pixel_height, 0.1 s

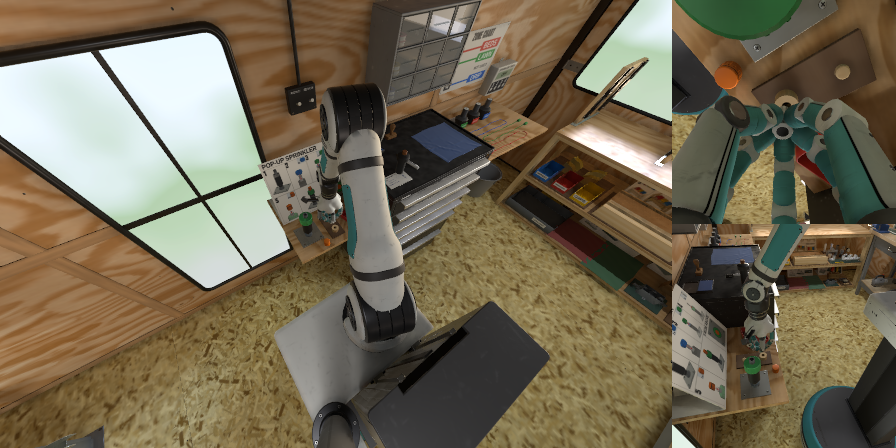R -27 802 598, 0 100 0, 80 0 59, 11, tips 0 -15 146, 13 -4 146, 7 10 146, -7 10 147, -14 -4 146. Camera 912, 0 82 57, 100 0 0

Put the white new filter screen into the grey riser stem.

R323213138500458500489t500513493i483505489m490485489r511485488l517506489
